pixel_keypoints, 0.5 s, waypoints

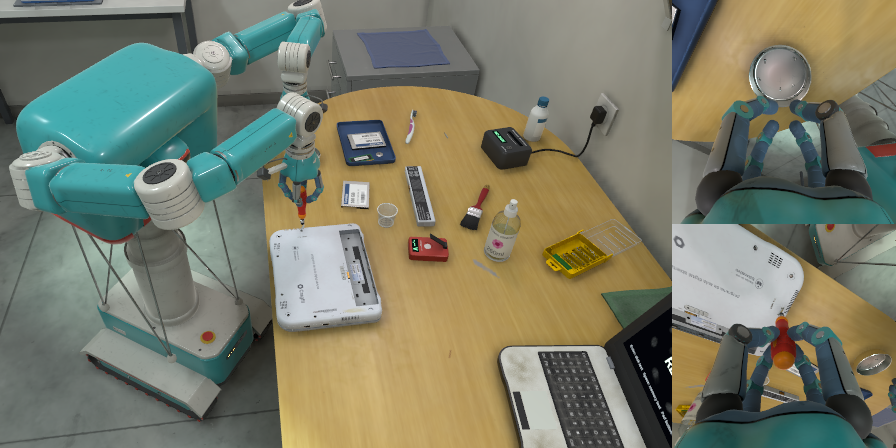R -77 -59 1192, -3 71 71, 16 -69 70, 17, tips 0 -15 121, 14 0 122, 0 15 122, -16 0 122. L -106 -246 1451, -3 72 70, 15 69 -71, 22, tips 0 18 123, 18 0 123, 0 -18 123, -18 0 123. Base. Camera 1674, 3 -72 -69

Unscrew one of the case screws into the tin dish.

R463396502459462510469459493t501530476i460506463m505460462r539508467 L459302500460367502459357498t500499500i500500500m500500500r500500500 B500500500
